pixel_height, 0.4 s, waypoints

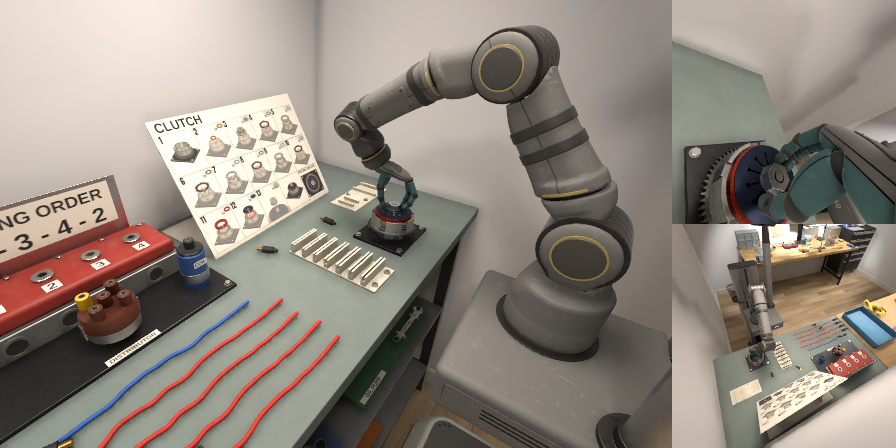R 147 368 720, 0 100 0, 100 0 0, 35, tips 12 15 104, 20 63 105, 6 63 105. Base. Camera 452, 2 51 86, 100 -3 0

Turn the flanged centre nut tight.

R393202085500407500493t501505500i500495500m500494500
